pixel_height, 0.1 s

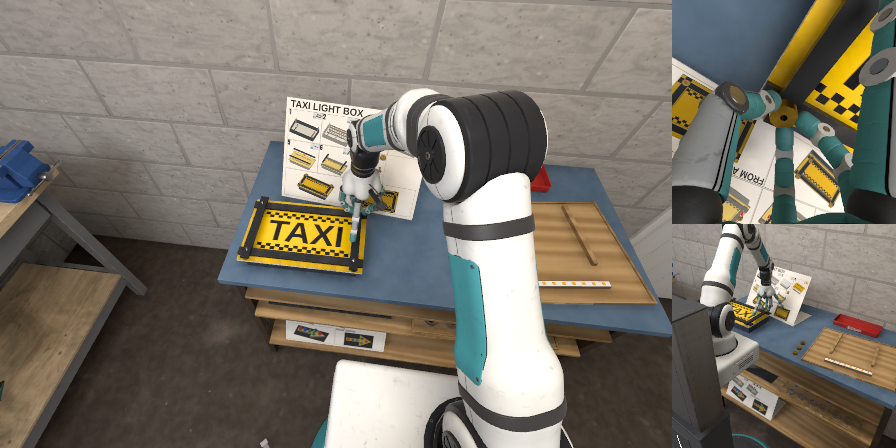R 65 708 584, -1 100 1, -88 -1 48, 20, tips 0 -18 146, 100 -32 140, 11 15 146, -10 15 146, -93 -30 144. Base. Head 8 53. Camera 796, 0 80 60, 100 0 0

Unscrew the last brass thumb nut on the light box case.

R358208088500515500486t500501499i500500500m499499499r500499500l499500500 B500500500 E500500
